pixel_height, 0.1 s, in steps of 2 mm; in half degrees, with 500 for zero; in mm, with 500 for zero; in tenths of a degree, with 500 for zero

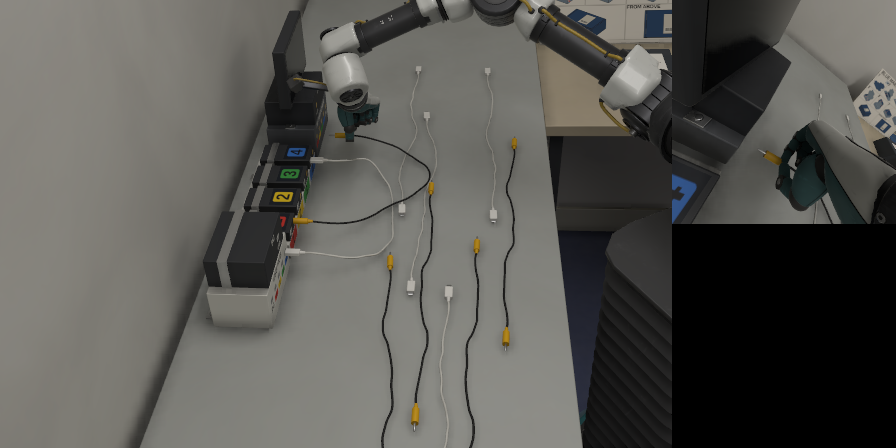R -42 925 1465, -4 100 1, 21 0 98, 0, tips 16 40 107, 19 53 109, 7 45 63, -10 43 56, -22 42 51. Base. Camera 1815, -5 62 79, 100 8 0

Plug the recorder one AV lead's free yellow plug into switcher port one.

R345137445500497500500t507529474i508472472m500500500r500500500l500500500
